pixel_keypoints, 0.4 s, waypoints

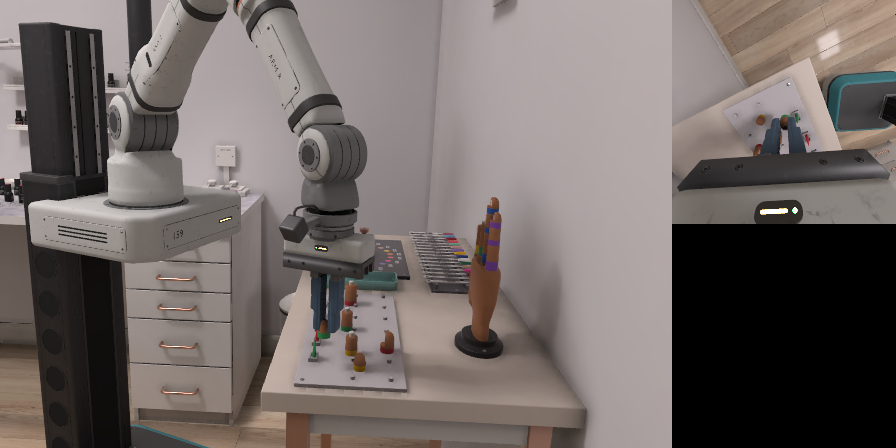R -12 130 760, -3 97 22, -92 -12 38, 10. Base. Camera 361, 3 -97 -22

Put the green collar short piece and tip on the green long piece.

R500488567499614562493607569 B500500500
